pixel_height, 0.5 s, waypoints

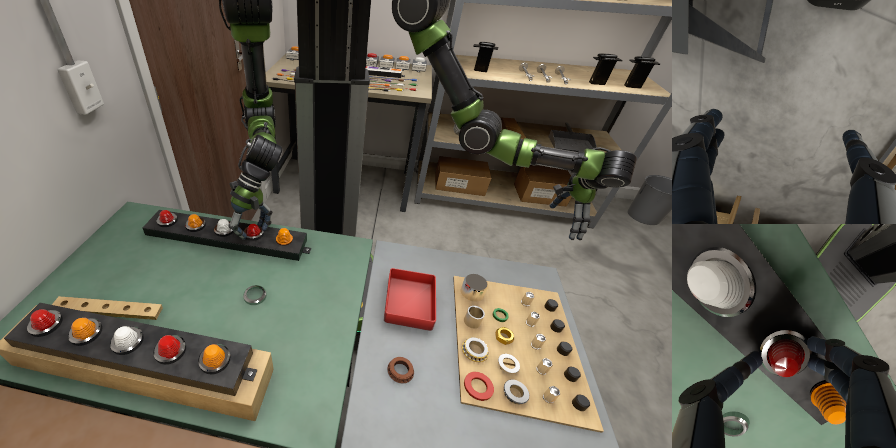R -221 709 803, 1 100 0, 72 -1 70, 47, tips 0 -31 145, 12 33 146, -12 33 146. L 726 703 877, 0 100 0, -1 0 100, 126, tips 0 75 145, 12 -74 147, -12 -74 147. Camera 761, 2 65 76, 100 -3 0

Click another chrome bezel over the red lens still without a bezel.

R253234030500500500485t500522493i500481496m500481496 L564218059500500500500
